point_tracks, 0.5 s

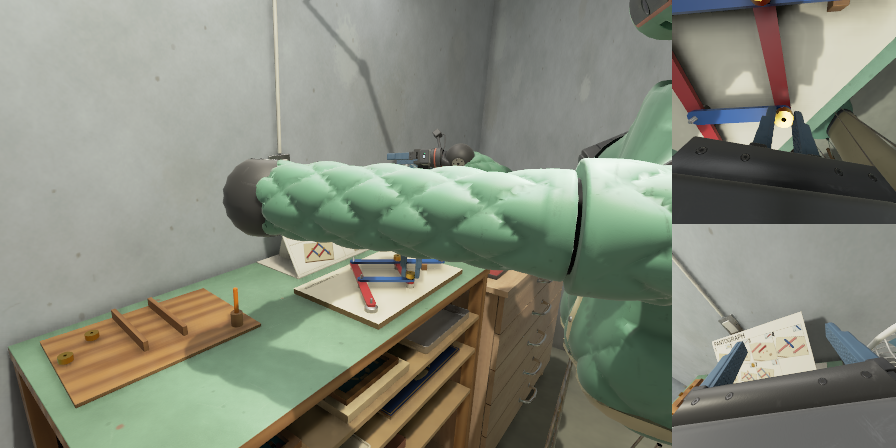R 201 -218 1358, -92 -4 40, 40 -2 92, 110. L 194 125 1046, 0 96 28, 96 8 -27, 23. Camera 1345, 0 -96 -28
0: (430.8, 157.3, 1.310)
1: (389.4, 155.5, 1.298)
2: (399.6, 160.5, 1.417)
10: (412.1, 227.0, 1.013)
11: (418.1, 272.3, 1.041)
12: (401.3, 270.4, 1.052)

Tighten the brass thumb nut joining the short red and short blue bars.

0: (430.7, 157.3, 1.310)
1: (389.4, 155.5, 1.298)
2: (399.6, 160.5, 1.417)
10: (411.9, 227.1, 1.012)
11: (410.7, 272.9, 1.036)
12: (408.2, 270.0, 1.055)
